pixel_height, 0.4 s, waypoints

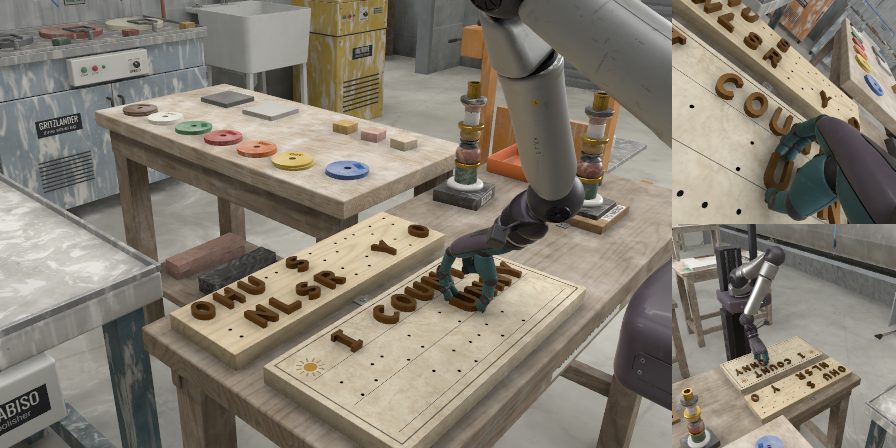R 215 556 908, 0 100 0, -73 0 68, 40, tips 14 18 124, 24 73 125, 6 73 125, -10 42 57, -22 42 51. Base. Camera 601, 0 43 90, 100 -1 0

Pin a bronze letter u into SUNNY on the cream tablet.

R464292053500500500510t500494500i500506500m500506500r500499500l500500500 B500500500
